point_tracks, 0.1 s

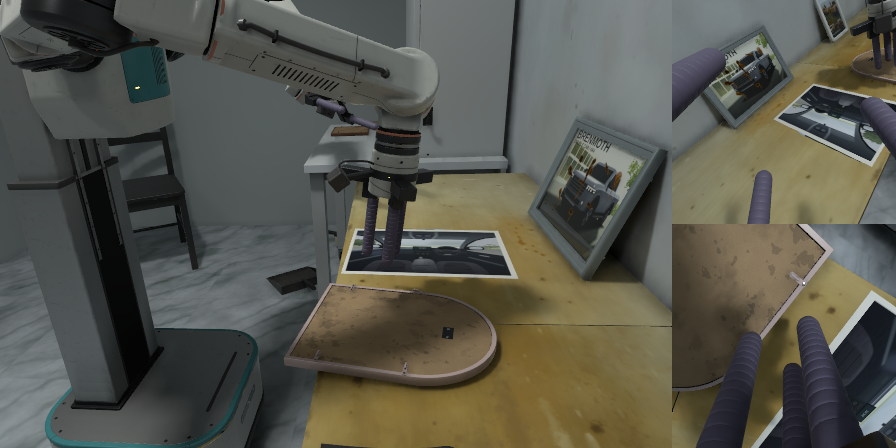R 73 43 714, -8 94 33, -93 -20 31, 34. L 63 -271 1053, 61 39 -69, -80 30 -52, 116. Camera 376, -5 -93 -36
0: (392.1, 174.8, 0.674)
1: (399.4, 254.4, 0.706)
2: (365.6, 246.9, 0.723)
10: (331.1, 93.4, 1.137)
11: (339.1, 108.9, 1.018)
12: (384.9, 98.9, 1.089)

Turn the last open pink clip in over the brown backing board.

0: (394.8, 176.6, 0.672)
1: (401.8, 256.5, 0.703)
2: (368.1, 248.7, 0.721)
10: (331.2, 93.5, 1.137)
11: (339.1, 109.0, 1.018)
12: (385.0, 99.0, 1.089)
